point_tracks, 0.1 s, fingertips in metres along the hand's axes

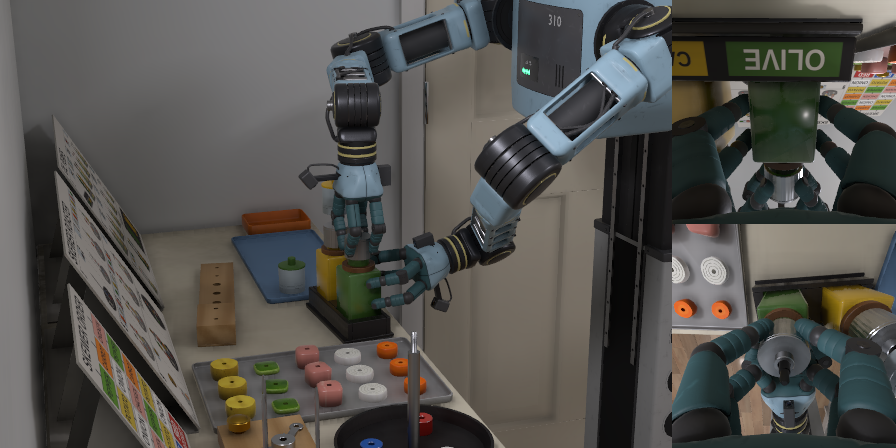R 34 32 1748, 1 95 30, -31 -28 91, 16, tips 19 -16 130, 19 17 130, -19 17 130, -19 -17 130. L 52 99 1775, -91 33 -26, 36 27 -89, 49, tips 18 33 130, 19 -33 131, -19 -33 131, -19 33 131. Base. Camera 1521, -2 -95 -30
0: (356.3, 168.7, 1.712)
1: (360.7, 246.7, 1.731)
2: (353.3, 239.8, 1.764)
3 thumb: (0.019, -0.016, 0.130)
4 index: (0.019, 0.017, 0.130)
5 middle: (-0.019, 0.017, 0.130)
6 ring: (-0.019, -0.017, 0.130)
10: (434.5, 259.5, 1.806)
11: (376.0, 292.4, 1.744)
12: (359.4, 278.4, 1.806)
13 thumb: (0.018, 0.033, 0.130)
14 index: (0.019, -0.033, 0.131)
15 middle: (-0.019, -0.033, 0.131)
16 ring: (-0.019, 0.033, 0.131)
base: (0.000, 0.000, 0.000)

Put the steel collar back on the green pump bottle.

0: (356.8, 169.5, 1.713)
1: (359.4, 245.9, 1.739)
2: (355.6, 241.9, 1.758)
3 thumb: (0.016, 0.008, 0.118)
4 index: (0.027, -0.021, 0.105)
5 middle: (-0.012, -0.024, 0.101)
6 ring: (-0.012, 0.025, 0.098)
10: (434.3, 259.5, 1.807)
11: (374.1, 290.9, 1.751)
12: (361.0, 280.0, 1.799)
13 thumb: (0.018, 0.004, 0.122)
14 index: (0.020, 0.012, 0.111)
15 middle: (-0.018, 0.011, 0.111)
16 ring: (-0.018, -0.011, 0.111)
